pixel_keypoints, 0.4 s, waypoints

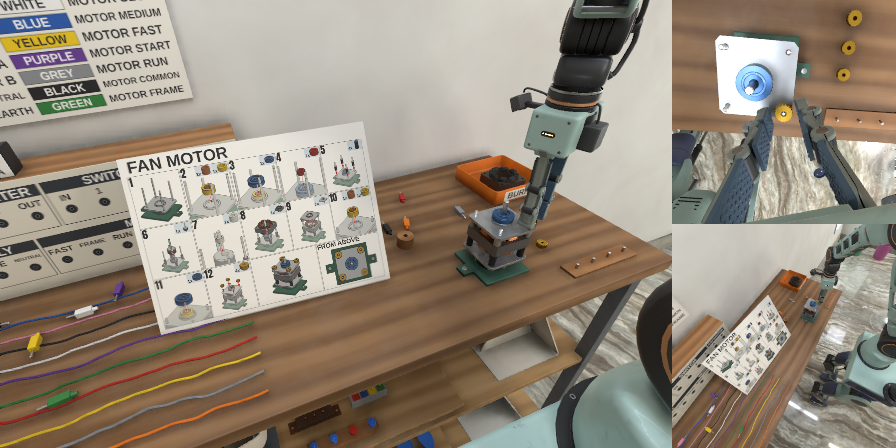R 342 -22 597, 6 81 59, 77 -41 49, 28. Base. Camera 489, -6 -81 -59

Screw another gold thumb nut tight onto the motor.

R725346510705459495700436523
